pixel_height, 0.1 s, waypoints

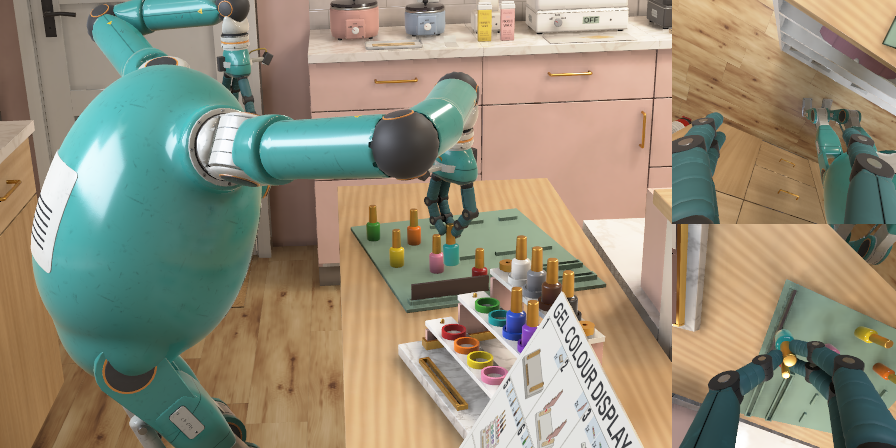R 175 611 1636, -2 100 5, -60 -5 80, 5, tips 0 -9 145, 12 14 146, -12 12 146. L -229 532 2169, 0 100 0, 42 0 -91, 126, tips 0 75 145, 12 -74 147, -12 -74 147. Base. Camera 750, -1 34 94, 100 4 0

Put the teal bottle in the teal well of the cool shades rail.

R455226172500500501495t500508496i500493497m500493497 L240114218 B500500500
